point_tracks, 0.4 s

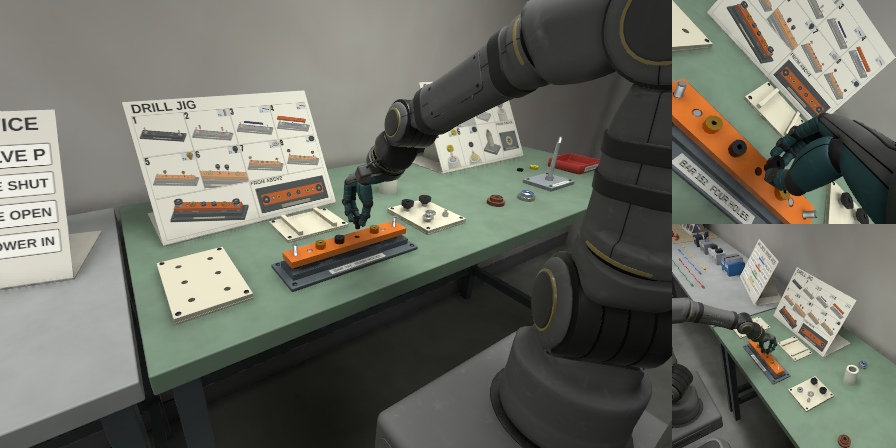R 42 -11 676, 0 90 44, -52 -38 77, 12, tips 13 27 104, 21 51 105, 5 52 105. Base. Camera 369, 0 -90 -44
0: (359.8, 153.7, 0.623)
1: (362.6, 220.2, 0.664)
2: (352.8, 213.9, 0.689)
3: (0.013, 0.027, 0.104)
4: (0.021, 0.051, 0.105)
5: (0.005, 0.052, 0.105)
base: (0.000, 0.000, 0.000)

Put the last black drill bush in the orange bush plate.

0: (359.7, 154.8, 0.625)
1: (360.7, 219.9, 0.670)
2: (354.6, 215.9, 0.685)
3: (0.014, 0.034, 0.102)
4: (0.019, 0.046, 0.104)
5: (0.005, 0.050, 0.104)
